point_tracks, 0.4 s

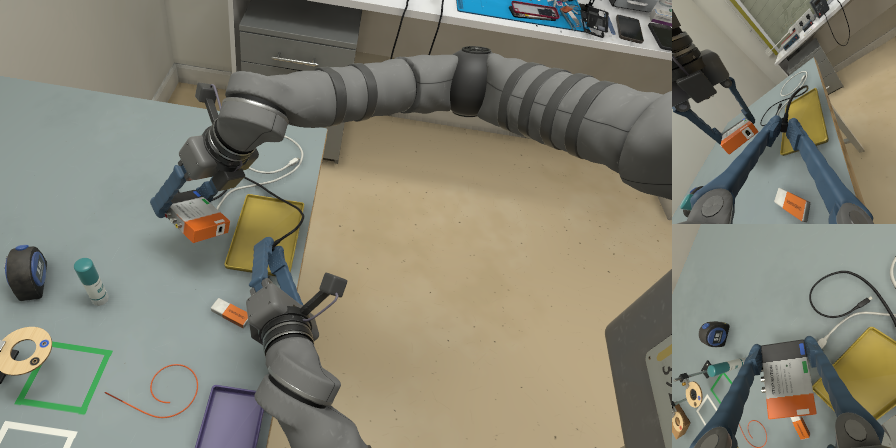R -244 -39 777, -59 42 69, 66 -24 71, 64. L -103 44 753, -24 -59 77, 55 57 61, 9. Camera 1500, 11 -63 -77
0: (213.2, 160.4, 0.694)
1: (157.9, 204.3, 0.747)
2: (204.5, 193.5, 0.807)
10: (280.1, 307.4, 0.660)
11: (274.1, 256.1, 0.762)
12: (262.3, 246.1, 0.744)

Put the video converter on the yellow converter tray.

0: (235.0, 141.3, 0.716)
1: (182.9, 177.7, 0.780)
2: (224.7, 183.1, 0.823)
10: (274.7, 300.4, 0.651)
11: (267.9, 249.0, 0.750)
12: (258.7, 242.1, 0.738)
